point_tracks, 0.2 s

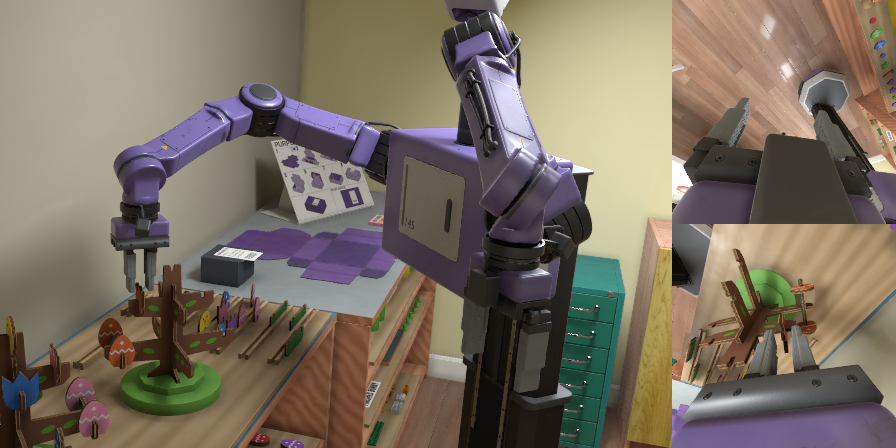R -358 108 1513, -7 96 27, -89 7 -45, 24. L 193 162 979, -6 96 27, -44 -27 86, 94. Base. Camera 1560, 6 -96 -27
0: (139.0, 219.2, 1.480)
1: (150.8, 281.1, 1.522)
2: (127.0, 283.4, 1.503)
10: (509.8, 263.9, 0.946)
11: (470.0, 341.0, 1.028)
12: (528.6, 380.9, 0.930)
base: (0.000, 0.000, 0.000)

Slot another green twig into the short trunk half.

0: (141.3, 194.5, 1.474)
1: (153.1, 257.5, 1.515)
2: (129.1, 259.5, 1.496)
10: (510.1, 264.0, 0.946)
11: (470.3, 341.1, 1.028)
12: (529.0, 381.0, 0.930)
